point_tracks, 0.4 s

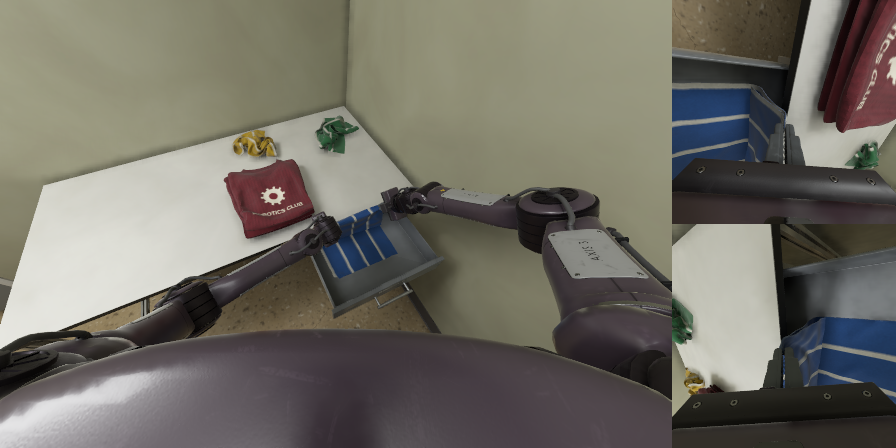R 184 -70 897, -25 0 97, 36 93 9, 2. L -50 18 840, -13 1 99, -44 -90 -5, 2. Base. Head 0 57. Camera 1565, 0 -54 -84
0: (396.4, 202.7, 0.781)
1: (379.9, 202.8, 0.896)
2: (381.8, 208.0, 0.898)
10: (324.1, 228.5, 0.721)
11: (320.3, 225.3, 0.840)
12: (322.8, 230.5, 0.841)
base: (0.000, 0.000, 0.000)
head: (0.001, 1.001)

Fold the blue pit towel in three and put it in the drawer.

0: (399.2, 209.0, 0.780)
1: (382.6, 209.1, 0.896)
2: (384.7, 214.8, 0.897)
10: (326.8, 235.5, 0.722)
11: (323.2, 232.6, 0.841)
12: (325.5, 237.4, 0.841)
